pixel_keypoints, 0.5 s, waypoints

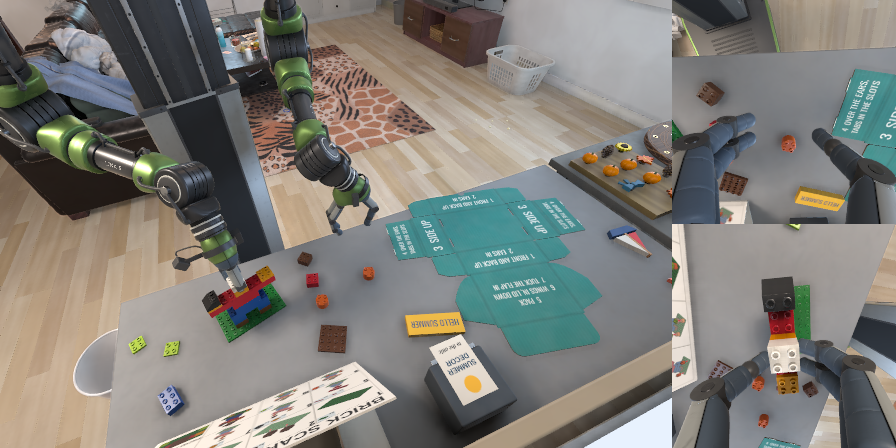R -219 121 695, 4 68 74, -59 -58 57, 26, tips 0 -21 144, 12 21 146, -12 22 146. L 44 1 838, 6 68 73, 97 -21 11, 61, tips 0 40 145, 12 -39 147, -12 -38 147. Base. Camera 735, -6 -68 -73

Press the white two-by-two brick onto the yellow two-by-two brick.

R382530500404594498394570503t500496500i500504500m500504500 L511446519525496516495509495t500502500i500498500m500498500 B500500500
